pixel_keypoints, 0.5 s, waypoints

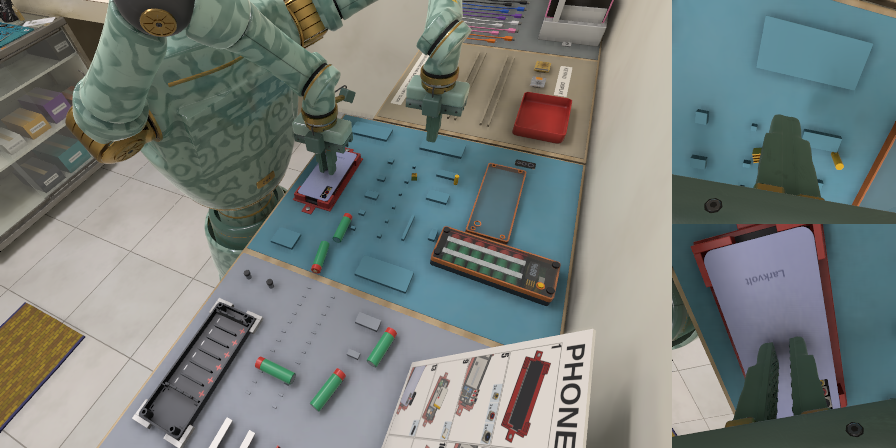R -18 -125 845, 9 62 78, 90 29 -33, 11. L 207 -191 830, 10 63 77, 90 28 -34, 0. Base. Camera 610, -9 -63 -77

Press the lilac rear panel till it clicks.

R484350506487415503495418508 L600291500 B500500500
